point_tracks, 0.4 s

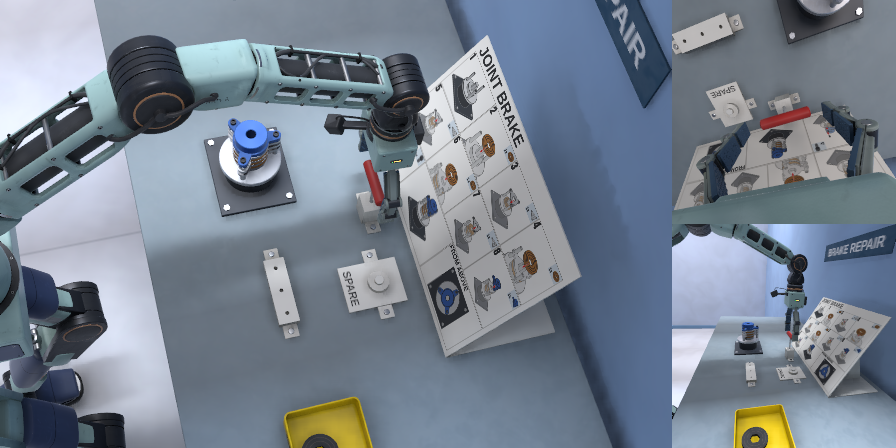R 64 -69 1649, -9 43 90, -22 -89 40, 120. Base. Camera 2384, 9 -43 -90
0: (384.7, 143.1, 1.541)
1: (385.4, 218.9, 1.621)
2: (364.9, 142.9, 1.677)
base: (0.000, 0.000, 0.000)

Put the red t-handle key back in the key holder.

0: (389.4, 124.6, 1.493)
1: (389.9, 203.6, 1.573)
2: (368.6, 126.0, 1.629)
